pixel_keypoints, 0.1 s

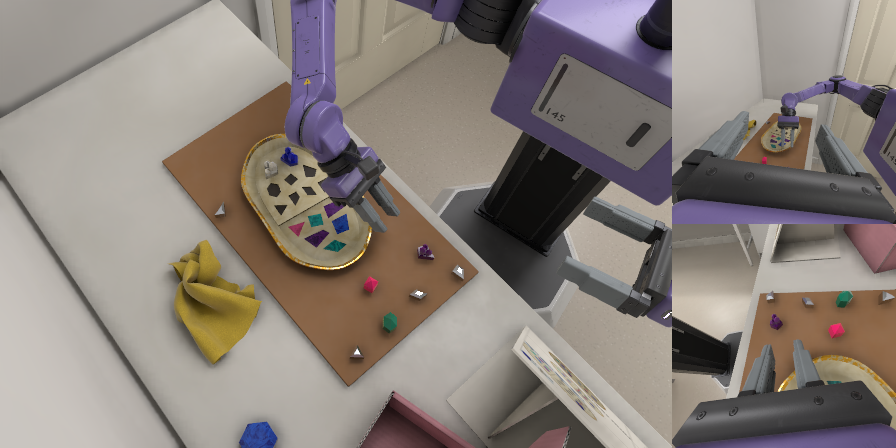R 83 -11 945, 56 69 46, -60 72 -34, 28. L 295 17 649, -84 -46 28, 54 -67 52, 94. Camera 928, 1 -42 -91

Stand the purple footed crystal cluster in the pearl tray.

R517449485566487498558523494 L848594500760474500731571500
